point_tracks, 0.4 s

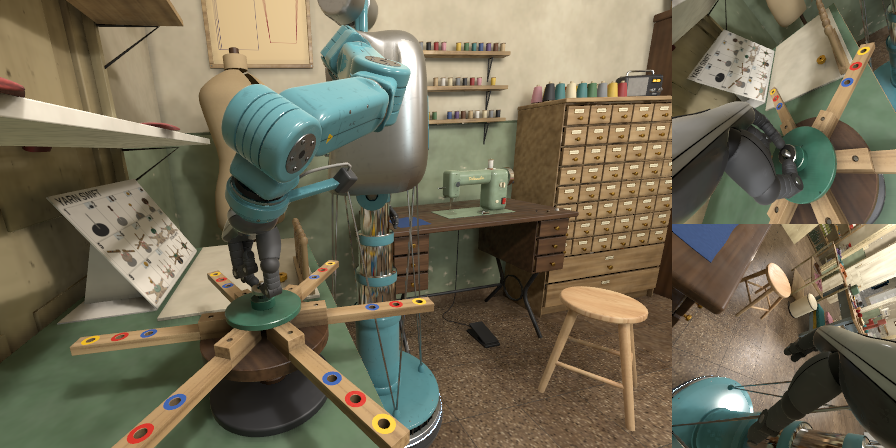R 191 6 1327, -4 100 -3, 98 3 -18, 96, tips 15 -12 123, 21 106 124, 4 106 125. L -102 92 416, 7 97 22, 66 12 -74, 10, tips 17 -29 107, 18 -64 108, 6 -45 63. Base. Camera 329, -5 -97 -24
0: (381.0, 196.2, 1.331)
1: (366.3, 224.0, 1.337)
2: (394.0, 224.9, 1.316)
3: (0.015, -0.012, 0.123)
4: (0.021, 0.106, 0.124)
5: (0.004, 0.106, 0.125)
10: (246.4, 203.3, 0.390)
11: (263.8, 295.9, 0.405)
12: (252.8, 289.4, 0.428)
13: (0.017, -0.029, 0.107)
14: (0.018, -0.064, 0.108)
15: (0.006, -0.045, 0.063)
base: (0.000, 0.000, 0.000)

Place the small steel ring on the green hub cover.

10: (248.0, 210.5, 0.392)
11: (262.5, 301.2, 0.411)
12: (255.3, 296.6, 0.426)
13: (0.017, -0.032, 0.105)
14: (0.018, -0.060, 0.106)
15: (0.006, -0.045, 0.062)
